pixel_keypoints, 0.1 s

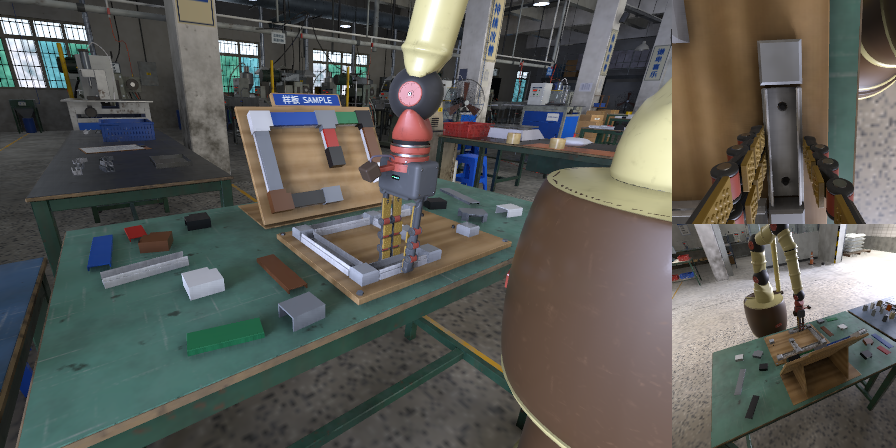R 115 59 614, -3 93 36, 55 31 -77, 35. Base. Camera 307, 2 -93 -36

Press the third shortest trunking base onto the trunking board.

R568453503548536512575558493 B500500500
